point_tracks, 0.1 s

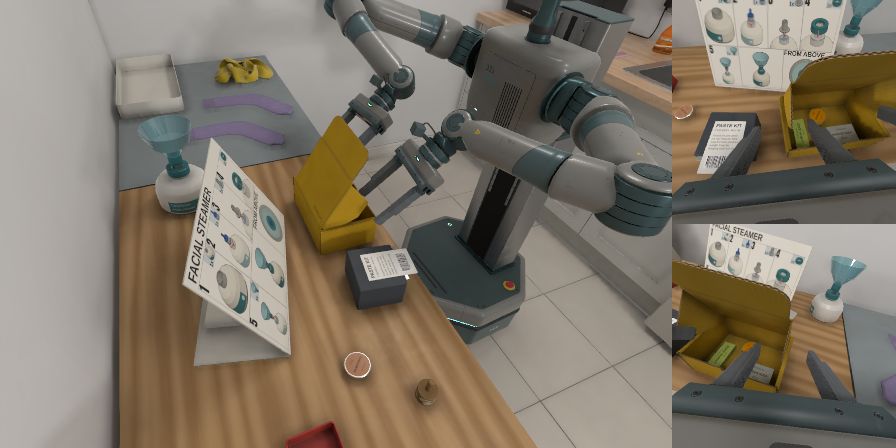R -7 -205 1056, -72 69 7, -54 -61 58, 85. L 87 -46 916, -71 60 36, -33 -74 59, 85. Base. Camera 742, 3 -72 -69
0: (363.9, 117.9, 1.048)
1: (342.9, 158.6, 1.025)
2: (322.6, 139.5, 1.086)
10: (410.6, 171.2, 0.873)
11: (363.4, 188.8, 0.947)
12: (380.1, 219.9, 0.885)
base: (0.000, 0.000, 0.000)

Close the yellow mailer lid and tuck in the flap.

0: (360.5, 100.9, 1.050)
1: (349.2, 142.9, 1.016)
2: (319.2, 124.8, 1.051)
10: (421.1, 175.7, 0.803)
11: (375.9, 184.6, 0.903)
12: (386.3, 223.4, 0.855)
